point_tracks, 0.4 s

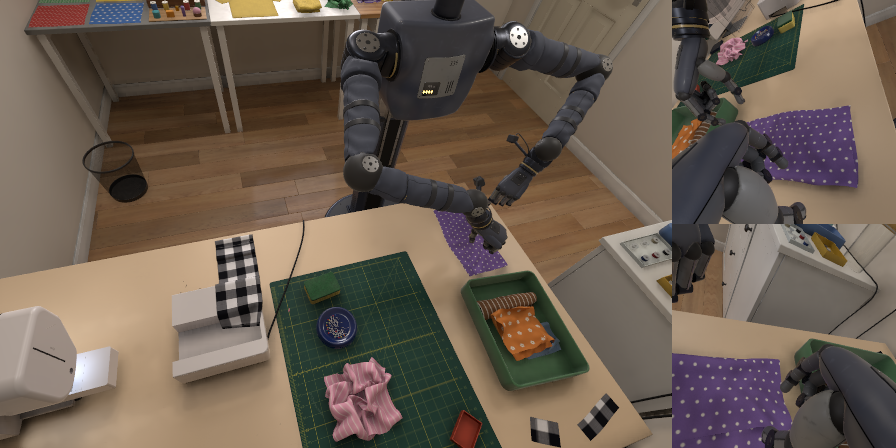R 453 58 1027, -4 49 87, 96 27 -11, 25, tips 15 19 124, 15 75 125, 7 43 74, -10 40 66, -21 39 60. L 539 -83 1140, -15 52 84, 70 -54 46, 25, tips 15 -19 124, 15 -74 126, 6 -44 74, -10 -40 66, -21 -39 60. Base. Camera 1677, 8 -58 -81
0: (499.1, 222.6, 0.923)
1: (473.7, 239.6, 1.030)
2: (488.3, 243.7, 1.025)
3: (0.015, 0.019, 0.124)
4: (0.015, 0.075, 0.125)
5: (0.007, 0.043, 0.074)
6: (-0.010, 0.040, 0.066)
7: (-0.021, 0.039, 0.060)
10: (512.5, 176.7, 1.039)
11: (494.5, 195.5, 1.150)
12: (488.2, 202.1, 1.130)
13: (0.015, -0.019, 0.124)
14: (0.015, -0.074, 0.126)
15: (0.006, -0.044, 0.074)
16: (-0.010, -0.040, 0.066)
17: (-0.021, -0.039, 0.060)
base: (0.000, 0.000, 0.000)

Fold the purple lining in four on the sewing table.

0: (488.4, 220.7, 0.924)
1: (465.6, 236.1, 1.035)
2: (479.8, 241.8, 1.026)
10: (516.7, 179.6, 1.031)
11: (495.9, 197.6, 1.143)
12: (491.5, 205.3, 1.120)
13: (0.015, -0.019, 0.125)
15: (0.006, -0.044, 0.073)
17: (-0.022, -0.040, 0.059)
